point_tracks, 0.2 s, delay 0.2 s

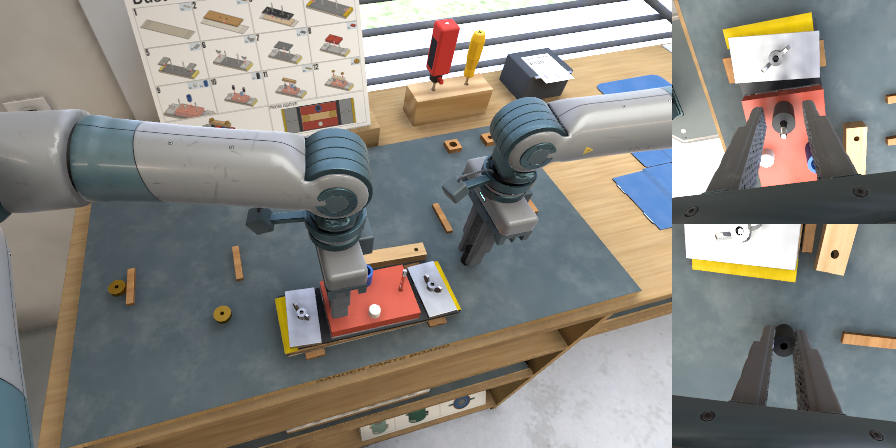R 232 48 701, 0 61 80, -23 -77 59, 20. L 0 108 609, 0 61 79, -23 -77 59, 39. Base. Camera 632, 0 -61 -79
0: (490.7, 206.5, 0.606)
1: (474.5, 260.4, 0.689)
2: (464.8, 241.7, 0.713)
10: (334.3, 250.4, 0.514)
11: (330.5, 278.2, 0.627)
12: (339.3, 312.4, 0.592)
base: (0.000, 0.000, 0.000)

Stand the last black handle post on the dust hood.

0: (490.9, 206.7, 0.605)
1: (473.3, 258.1, 0.692)
2: (466.0, 244.0, 0.710)
10: (334.9, 238.4, 0.493)
11: (330.9, 269.3, 0.605)
12: (340.0, 304.4, 0.570)
